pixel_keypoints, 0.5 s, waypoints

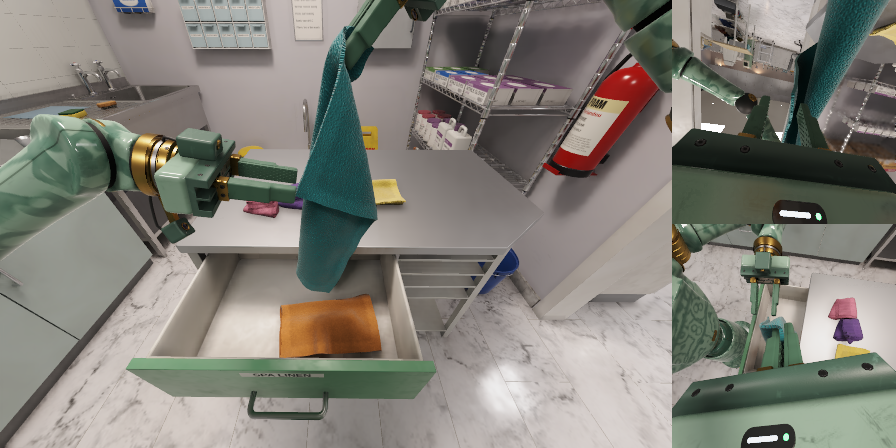R 13 -196 256, -66 66 36, -34 -69 64, 3. L -63 -52 287, 97 10 21, -10 -64 76, 38. Base. Head 0 40. Camera 1223, 0 -77 -64

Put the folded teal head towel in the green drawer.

R595104500513246505508242494 L380426527478432520479463536 B500500500
